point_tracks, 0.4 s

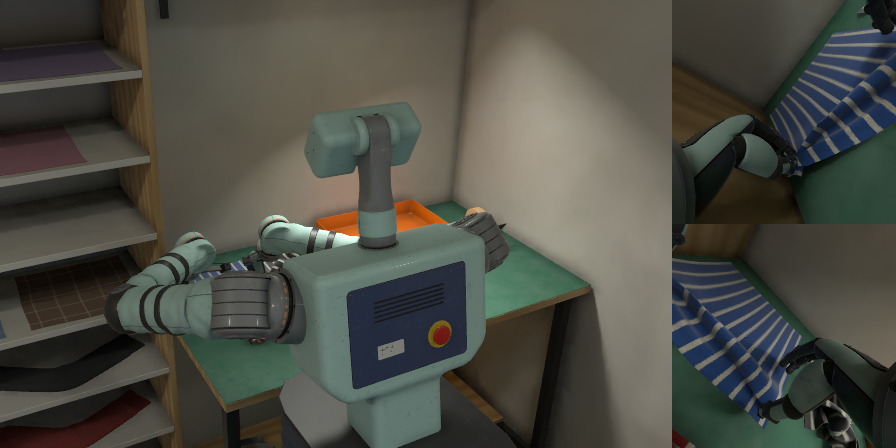R -196 147 1915, -2 90 44, -45 -40 80, 54, tips 13 6 105, 18 73 106, 3 72 106. L -368 181 1826, -11 90 41, 51 41 -76, 0, tips 14 -35 103, 18 -46 105, 3 -43 104. Base. Camera 1013, 2 -90 -44
0: (255.9, 238.9, 1.863)
1: (262.4, 288.2, 1.885)
2: (251.7, 274.7, 1.945)
3: (0.013, 0.006, 0.105)
4: (0.018, 0.073, 0.106)
5: (0.003, 0.072, 0.106)
10: (182.8, 254.1, 1.777)
11: (183.2, 300.5, 1.819)
12: (180.2, 296.5, 1.834)
13: (0.014, -0.035, 0.103)
14: (0.018, -0.046, 0.105)
15: (0.003, -0.043, 0.104)
base: (0.000, 0.000, 0.000)

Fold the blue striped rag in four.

0: (254.7, 238.6, 1.864)
1: (261.4, 288.0, 1.886)
2: (250.7, 274.6, 1.946)
3: (0.013, 0.006, 0.104)
13: (0.014, -0.046, 0.098)
14: (0.017, -0.035, 0.101)
15: (0.004, -0.041, 0.103)
